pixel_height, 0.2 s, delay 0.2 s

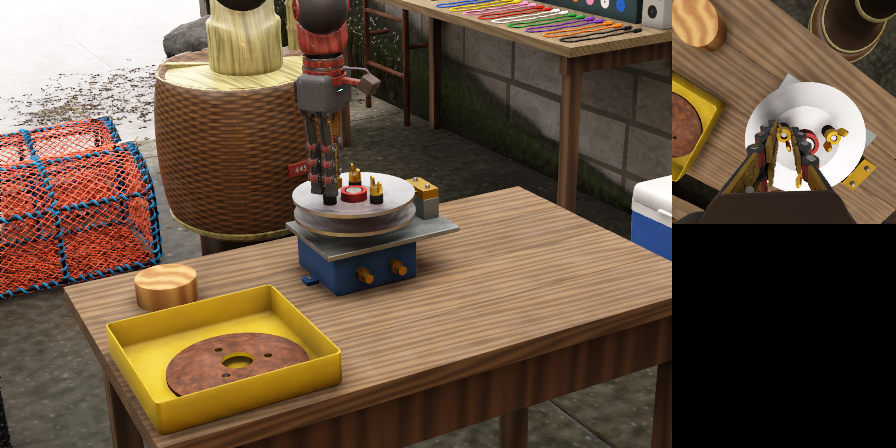R -34 556 1568, 0 100 0, 46 0 89, 18. Base. Camera 727, -2 37 93, 100 4 0

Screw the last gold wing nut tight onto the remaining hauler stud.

R328179171499569500532 B500500500
